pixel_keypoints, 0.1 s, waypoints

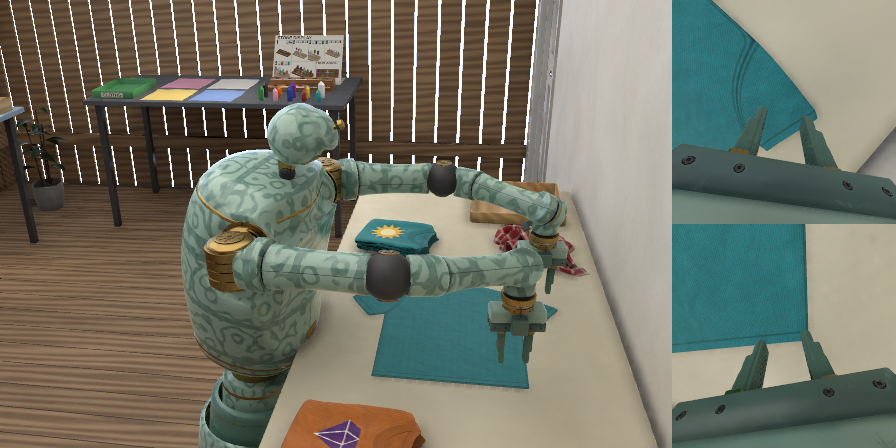R 371 277 1487, 2 92 40, 100 0 -6, 41. L 500 159 1760, 0 91 41, 100 2 -6, 41. Base. Camera 919, -3 -92 -40

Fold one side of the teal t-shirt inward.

R681640503662712504692714501 L710547501717612499692610503
